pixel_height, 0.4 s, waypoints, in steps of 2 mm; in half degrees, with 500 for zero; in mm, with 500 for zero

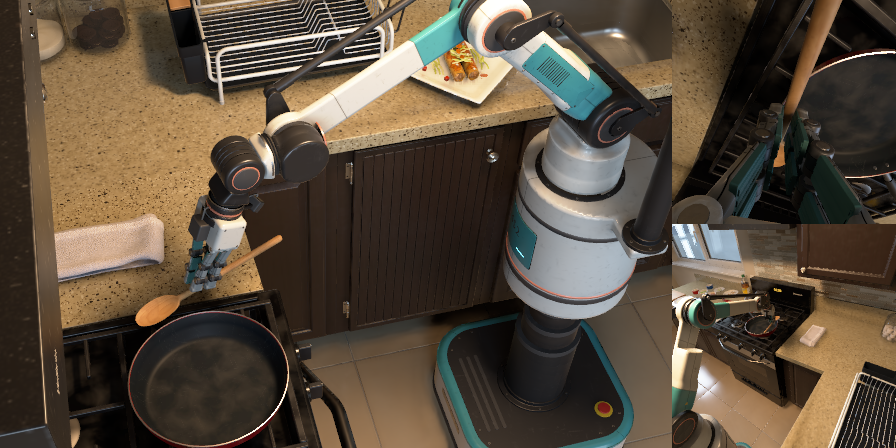R -229 1343 1082, -31 94 -16, 53 3 -85, 10. Camera 2446, 0 74 67, 100 -1 0

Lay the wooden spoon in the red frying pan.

R222325545503486493490
